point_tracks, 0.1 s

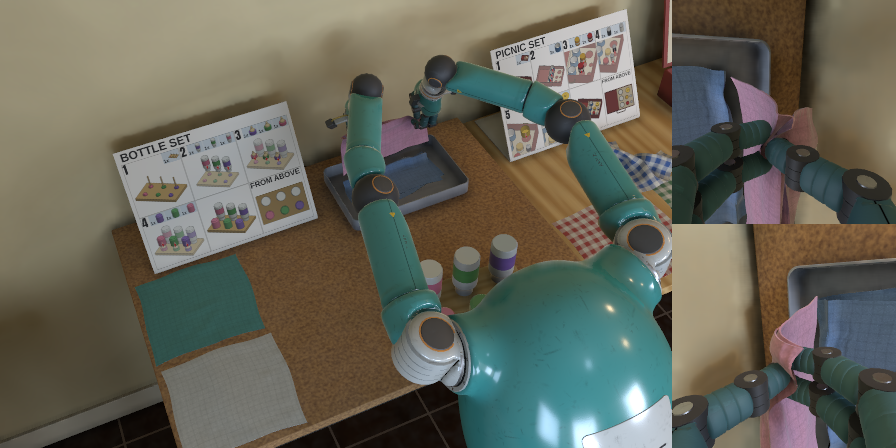R 205 -267 1944, -12 31 94, 37 89 -25, 0, tips 0 -5 140, 12 7 144, -12 5 145. L 38 -220 1909, -12 31 94, -36 -90 25, 0, tips 0 -3 141, 12 -16 145, -12 -15 145. Base. Camera 1405, -6 -68 -73
0: (427.8, 94.3, 1.831)
1: (415.1, 113.1, 1.947)
2: (418.3, 120.0, 1.942)
3: (0.000, -0.005, 0.140)
4: (0.012, 0.007, 0.144)
5: (-0.012, 0.005, 0.145)
10: (357.8, 112.2, 1.795)
11: (349.1, 130.2, 1.911)
12: (352.1, 137.3, 1.906)
13: (0.000, -0.003, 0.141)
14: (0.012, -0.016, 0.145)
15: (-0.012, -0.015, 0.145)
base: (0.000, 0.000, 0.000)

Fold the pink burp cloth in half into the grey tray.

0: (426.9, 97.9, 1.843)
1: (414.2, 116.0, 1.959)
2: (417.4, 122.9, 1.954)
3: (0.000, 0.015, 0.128)
4: (0.012, -0.010, 0.135)
5: (-0.012, -0.016, 0.133)
10: (357.5, 115.7, 1.807)
11: (348.5, 132.9, 1.923)
12: (351.5, 140.0, 1.918)
13: (0.000, -0.025, 0.125)
14: (0.012, 0.004, 0.136)
15: (-0.012, 0.006, 0.135)
